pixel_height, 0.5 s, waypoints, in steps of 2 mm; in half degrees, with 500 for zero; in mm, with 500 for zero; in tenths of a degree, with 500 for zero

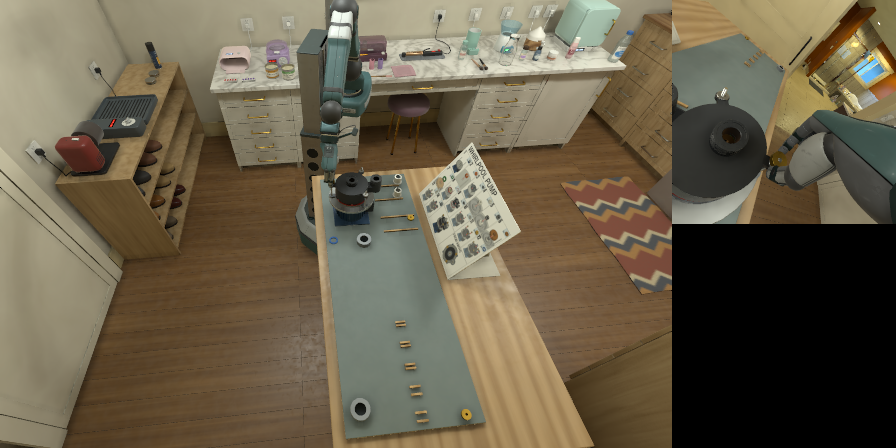R -21 845 880, 0 100 0, -16 0 -99, 11, tips 16 29 125, 15 66 126, 7 44 72. Base. Camera 1921, 0 78 63, 100 0 0

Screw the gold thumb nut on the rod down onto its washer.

R330180538500500500497t483503500i516496500m500500499 B500500500
